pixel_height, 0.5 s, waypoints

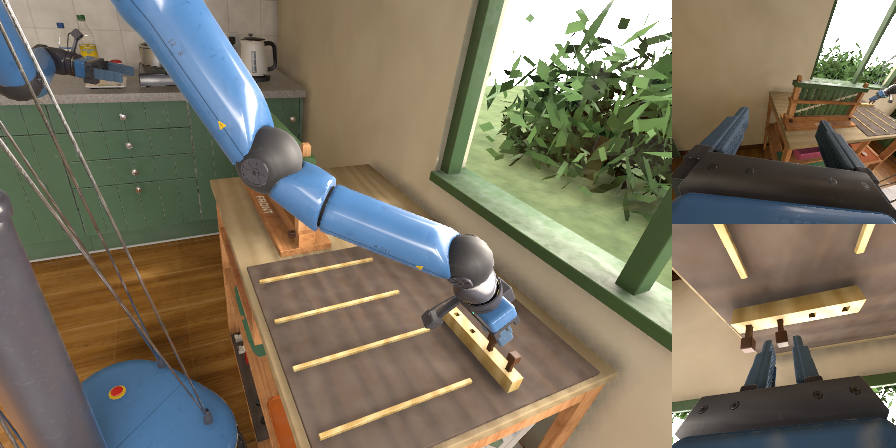R 326 501 496, 52 82 22, -39 0 92, 26. L -646 270 1278, 98 14 10, 11 0 -99, 94. Base. Camera 589, 4 52 86, 100 -7 0

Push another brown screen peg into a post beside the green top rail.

R495332081500500500474 L123073319 B500499500
